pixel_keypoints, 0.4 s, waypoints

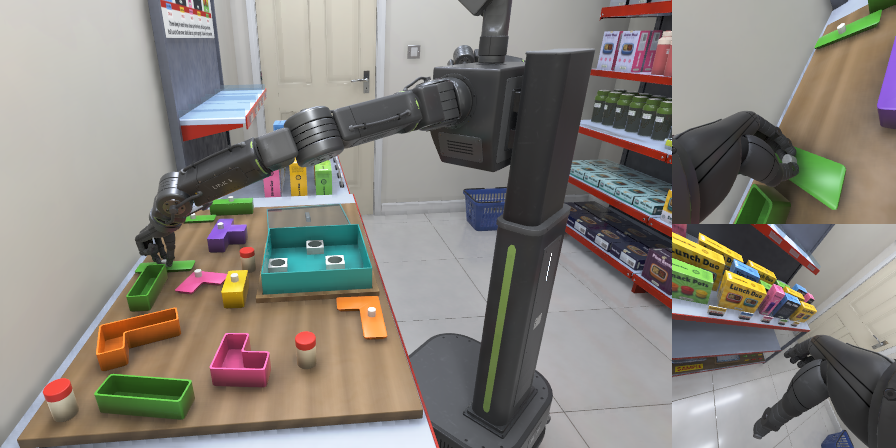R 357 -418 1559, 2 92 40, -71 -27 65, 81, tips 13 -10 103, 18 89 104, 3 90 105, -11 90 102, -24 88 86. L -385 82 956, 3 92 40, 86 18 -47, 8, tips 13 -26 104, 20 -45 105, 6 -48 105, -8 -34 54, -17 -33 48. Base. Camera 490, -2 -92 -40

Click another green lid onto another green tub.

R598277500608331500584327500t500500500 L315449479328527482322525478t500489497i499503499m499506498r500500497l500500497 B500500500
